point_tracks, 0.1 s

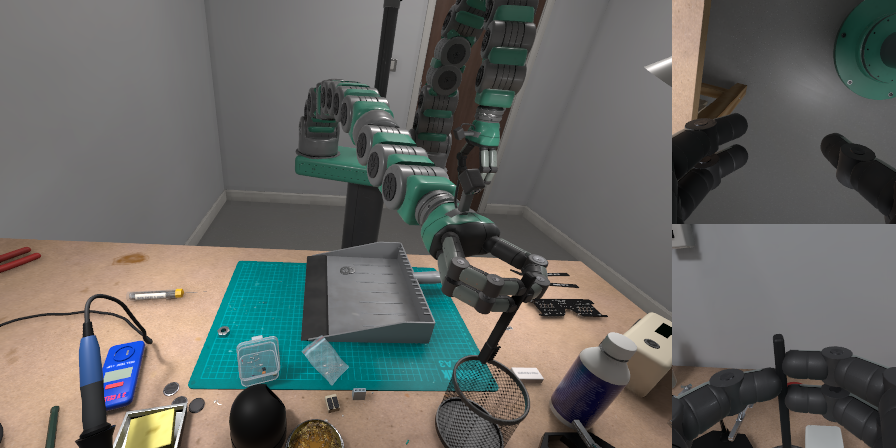R 179 74 293, 23 55 -81, -97 7 -23, 0, tips 0 -10 129, 12 7 130, -12 7 130. L 350 -119 803, -7 88 48, -24 -48 84, 48, tips 0 33 146, 12 -32 147, -12 -32 147. Camera 1214, 7 -88 -48
0: (454.1, 229.4, 0.390)
1: (530.5, 298.7, 0.296)
2: (513.1, 301.3, 0.291)
3: (0.000, -0.010, 0.129)
4: (0.012, 0.007, 0.130)
5: (-0.012, 0.007, 0.130)
10: (482.6, 130.9, 0.746)
11: (461.1, 173.2, 0.832)
12: (477.0, 182.4, 0.775)
13: (0.000, 0.033, 0.146)
14: (0.012, -0.032, 0.147)
15: (-0.012, -0.032, 0.147)

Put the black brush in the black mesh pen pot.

0: (455.0, 242.3, 0.392)
1: (530.9, 315.6, 0.298)
2: (513.6, 318.5, 0.294)
3: (0.000, 0.005, 0.119)
4: (0.012, -0.007, 0.120)
5: (-0.012, -0.007, 0.120)
10: (482.7, 130.9, 0.746)
11: (461.1, 173.2, 0.832)
12: (477.1, 182.4, 0.774)
